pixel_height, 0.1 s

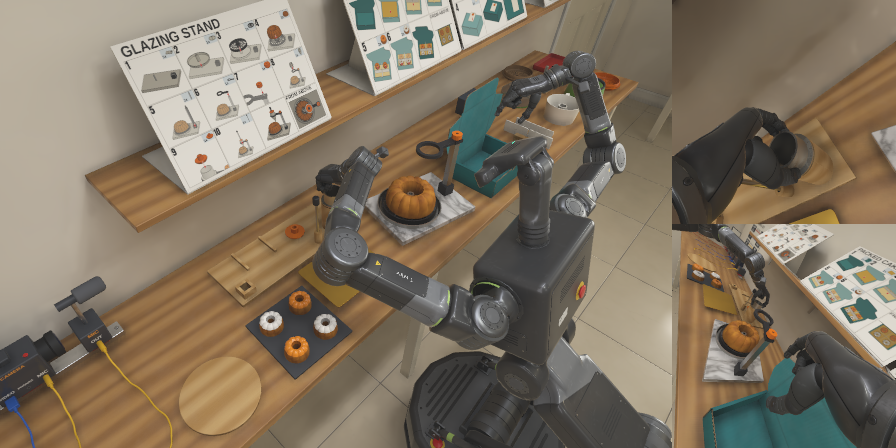R 526 697 1200, -34 94 -2, -94 -34 -7, 46, tips 14 5 124, 15 88 125, 7 44 74, -10 40 66, -21 39 60. L -7 851 1017, -8 99 8, 70 12 -70, 52, tips 15 -12 124, 24 -78 125, 6 -78 125, -10 -40 63, -21 -39 57. Base. Camera 987, 0 69 72, 100 0 0

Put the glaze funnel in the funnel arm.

R509115289500500500501t500500500i500501500m500500500r500500499l500500500 L332185165500500500485t502477497i499514498m500512497r500500498l500500498 B500500500
